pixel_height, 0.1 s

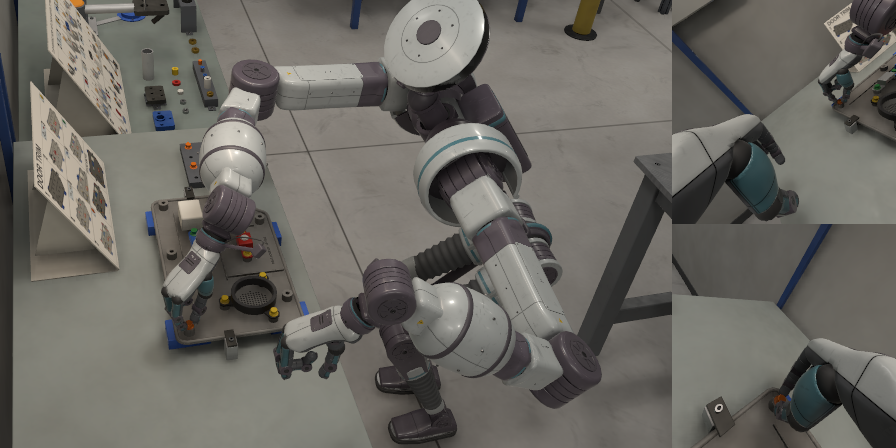R -180 1274 1188, 0 100 0, -73 -1 -69, 1, tips 22 43 153, 24 74 155, 9 55 79. L 61 1154 970, -1 100 1, 99 1 12, 29, tips 22 -24 153, 22 -93 155, 9 -54 92. Base. Camera 1348, 6 64 77, 100 -10 0

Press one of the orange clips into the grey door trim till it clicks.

R188319072500500500499t501509498i501491497m500500500 L305369194t500500500i500500499m500500500 B500500500
